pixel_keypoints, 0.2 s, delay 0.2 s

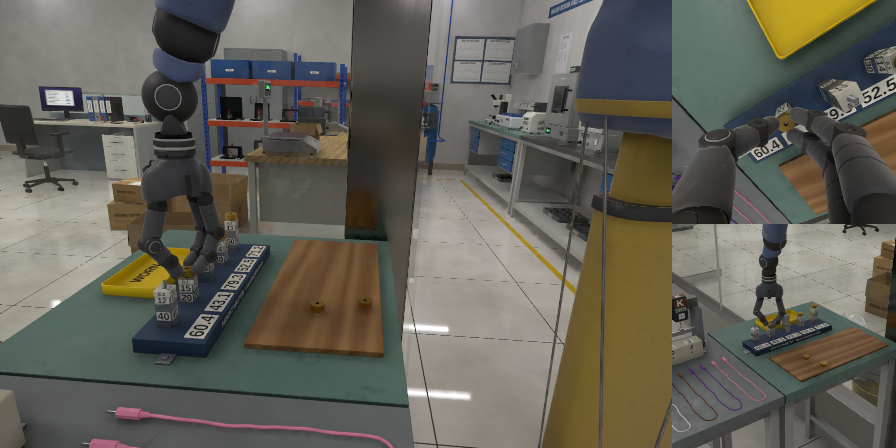R -250 65 686, -3 95 30, 63 -22 75, 11, tips 0 -18 176, 15 16 178, -15 15 178. Base. Camera 373, 3 -95 -31

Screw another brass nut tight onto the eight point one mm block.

R343450504343555521355555489t500513495i500489496m500492497 B500500500
